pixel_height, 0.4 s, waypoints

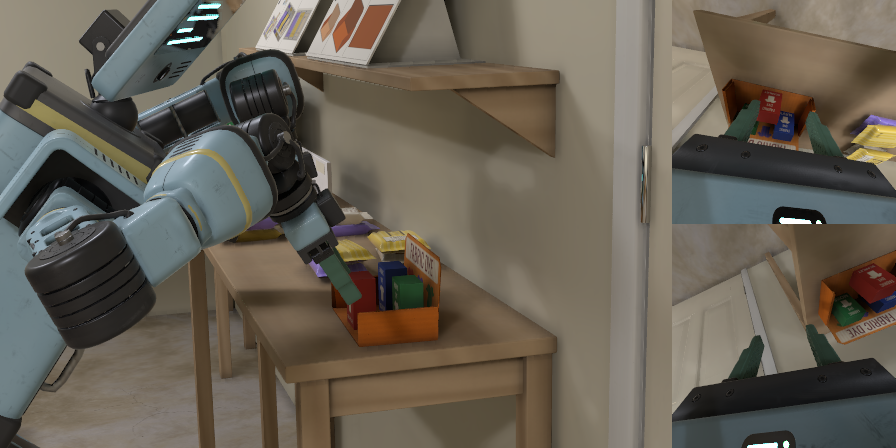R 0 332 1310, 47 84 27, -18 -21 96, 60. L -57 323 1551, 27 96 4, -19 1 98, 65. Base. Camera 461, -1 20 98, 100 3 0

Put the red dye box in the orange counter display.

R344279129 L292232140500500501500 B500500500
